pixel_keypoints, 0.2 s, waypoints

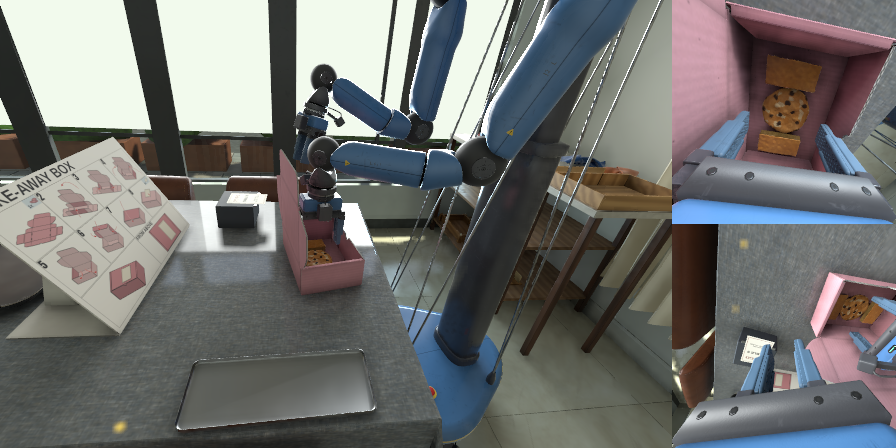R -101 -196 908, -30 91 28, 62 41 -67, 30. L -47 41 787, -9 88 47, 94 -7 33, 93. Base. Camera 489, 7 -87 -48

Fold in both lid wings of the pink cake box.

R477341501461399498471405502 L492444479504513470464509482 B500500500
